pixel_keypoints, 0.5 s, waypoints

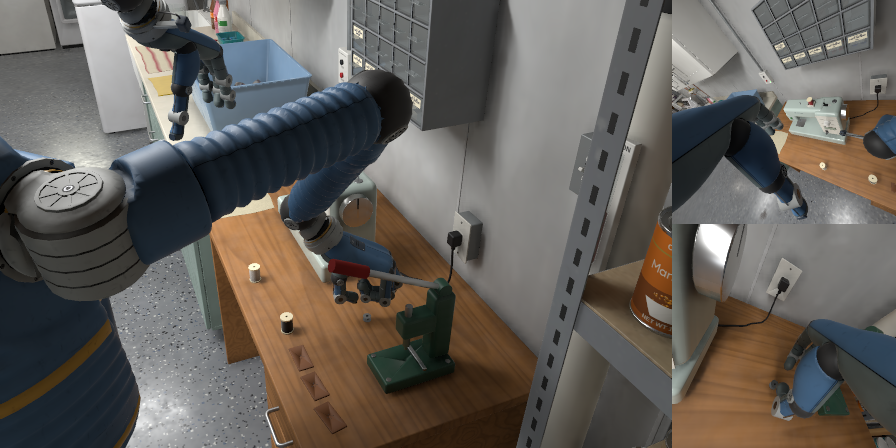R 72 186 1436, 3 84 54, 100 -4 1, 17, tips 30 45 176, 31 105 179, 10 70 119, -18 65 107. L -279 -231 1254, 0 84 54, -39 50 -78, 154, tips 26 17 196, 37 -167 198, 7 -168 200, -22 -169 194. Camera 991, 0 -84 -54

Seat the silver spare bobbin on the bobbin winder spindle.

R529565507523625507535624507t500500500i500500500m500500500r500501500 L359249500
